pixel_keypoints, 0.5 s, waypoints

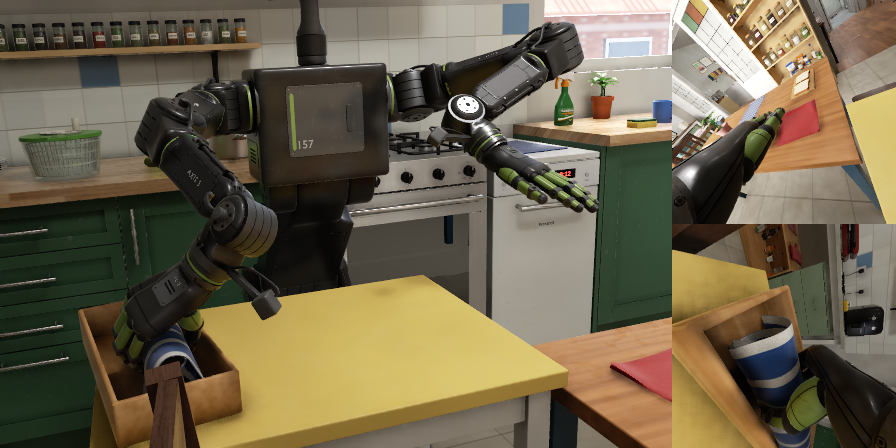R -234 172 840, -24 68 69, -81 26 -53, 47, tips 23 11 124, 20 72 126, 3 74 127, -12 71 122, -28 64 109. L 314 2 1029, 18 98 7, -65 7 76, 29, tips 56 -104 74, 27 -144 97, 4 -153 102, -18 -145 97, -40 -120 89. Base. Camera 395, -5 -97 -24

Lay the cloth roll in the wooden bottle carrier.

R329611501343683496306704505t497545487i500475493m501481493r501494499l500500500 L678391500677501500704498500t500500500i500500500m500500500r500500500l500498497 B500500500
